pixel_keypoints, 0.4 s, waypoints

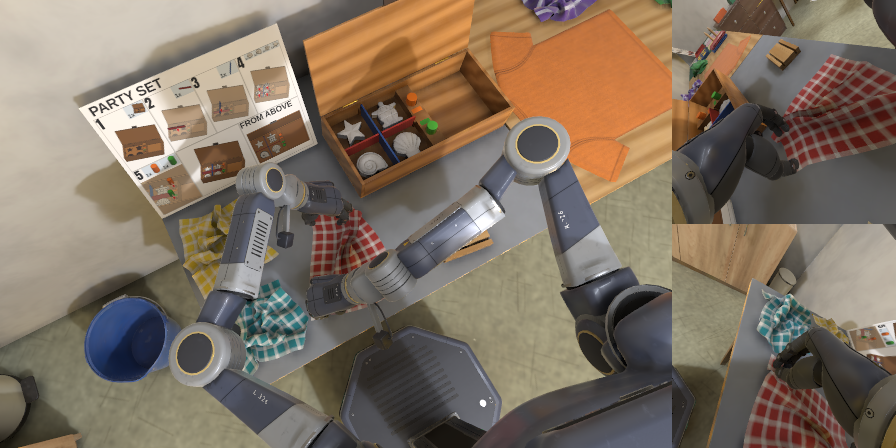R -18 182 891, 0 32 95, -99 14 -5, 0, tips 16 44 124, 25 52 126, 6 51 125, -10 41 61, -21 40 55. L -24 -9 947, -2 32 95, -99 15 -7, 46, tips 15 -17 125, 24 -78 125, 6 -78 125, -10 -40 66, -21 -39 60. Base. Camera 946, -1 -32 -95

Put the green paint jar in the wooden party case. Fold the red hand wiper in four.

R489614500t500502499i499497499m500498499r500500500l500500500 L487467523472498521503493520t500501500i500500500m500501500r500500501l500500500 B500500500
